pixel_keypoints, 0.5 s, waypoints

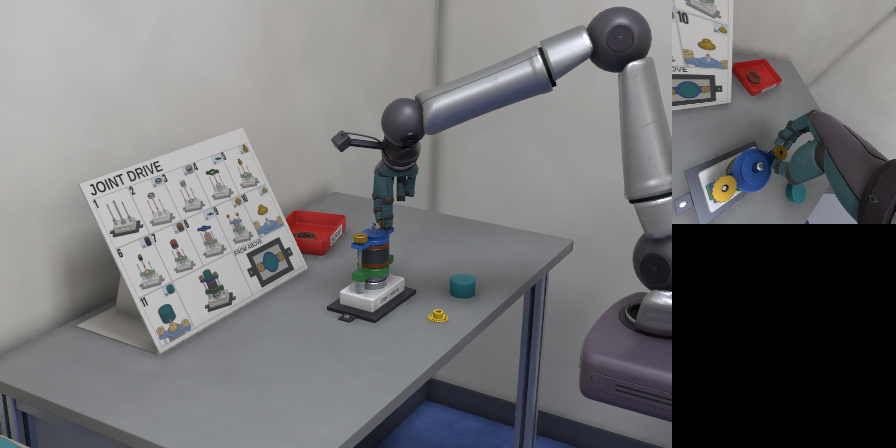R 89 -11 1754, 0 94 35, -6 -35 93, 19, tips 14 30 124, 25 62 126, 7 65 126, -10 42 56, -22 42 51. Base. Camera 749, 0 -94 -35

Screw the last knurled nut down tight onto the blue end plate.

R550394500562494500536485498t501491500i499511499m500509500r500499506l500498505 B500500500
